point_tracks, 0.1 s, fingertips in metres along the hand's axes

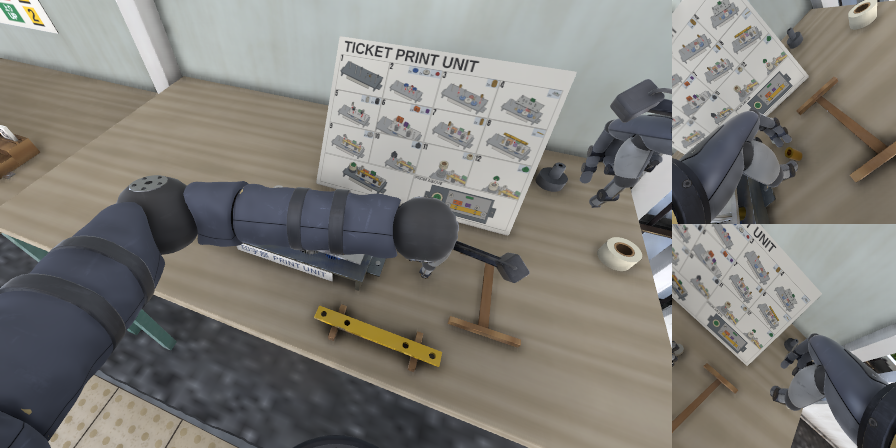R 361 -53 456, 1 64 77, 18 -76 63, 19, tips 15 23 125, 15 71 126, 6 43 74, -10 41 66, -21 39 60. L 163 65 563, 1 64 77, -49 68 -55, 30, tips 15 -25 124, 24 -69 125, 6 -70 125, -10 -40 66, -22 -40 59. Base. Head 0 50. Camera 1374, -1 -64 -77
0: (657.0, 107.2, 0.364)
1: (596.9, 195.0, 0.444)
2: (588.1, 176.0, 0.469)
3 thumb: (0.015, 0.023, 0.125)
4 index: (0.015, 0.071, 0.126)
5 middle: (0.006, 0.043, 0.074)
6 ring: (-0.010, 0.041, 0.066)
7 little: (-0.021, 0.039, 0.060)
10: (447.2, 215.4, 0.470)
11: (424.5, 271.7, 0.549)
12: (434.2, 250.4, 0.576)
13 thumb: (0.015, -0.025, 0.124)
14 index: (0.024, -0.069, 0.125)
15 middle: (0.006, -0.070, 0.125)
16 ring: (-0.010, -0.040, 0.066)
17 little: (-0.022, -0.040, 0.059)
base: (0.000, 0.000, 0.000)
head: (0.000, 0.873)

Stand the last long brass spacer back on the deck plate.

0: (657.1, 107.4, 0.364)
1: (596.9, 195.0, 0.445)
2: (588.2, 176.2, 0.469)
3 thumb: (0.016, 0.023, 0.125)
4 index: (0.015, 0.070, 0.126)
5 middle: (0.006, 0.044, 0.075)
6 ring: (-0.010, 0.041, 0.065)
10: (445.1, 220.8, 0.480)
11: (423.8, 274.0, 0.561)
12: (432.1, 255.5, 0.584)
13 thumb: (0.015, -0.028, 0.124)
14 index: (0.024, -0.064, 0.125)
15 middle: (0.006, -0.066, 0.125)
16 ring: (-0.010, -0.040, 0.065)
17 little: (-0.021, -0.040, 0.058)
